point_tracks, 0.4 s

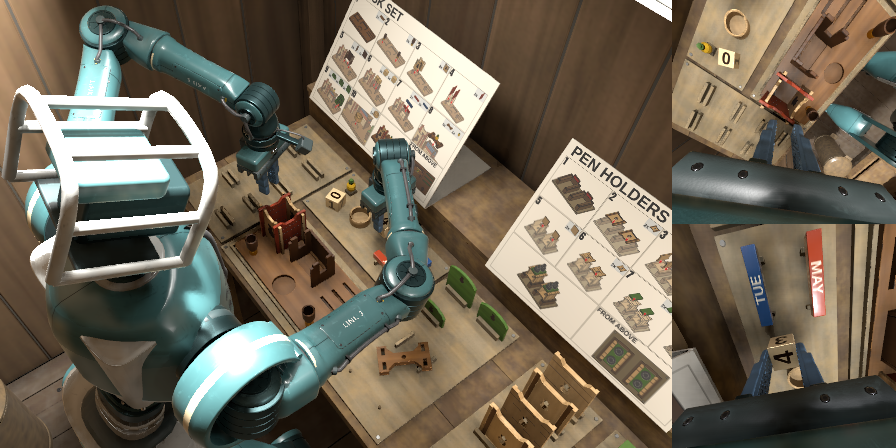R 106 -6 1426, 0 59 80, -78 51 -37, 33. L -134 -82 1327, 1 61 79, -52 68 -51, 22. Base. Camera 1191, -1 -60 -80
0: (388.1, 184.0, 1.329)
1: (394.0, 213.8, 1.436)
2: (375.4, 226.3, 1.416)
10: (261.6, 139.4, 1.232)
11: (261.7, 188.8, 1.316)
12: (273.7, 175.2, 1.338)
base: (0.000, 0.000, 0.000)

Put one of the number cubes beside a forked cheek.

0: (360.7, 174.9, 1.259)
1: (363.0, 211.2, 1.359)
2: (355.4, 216.1, 1.352)
10: (247.0, 128.5, 1.250)
11: (255.7, 178.4, 1.334)
12: (252.5, 163.3, 1.358)
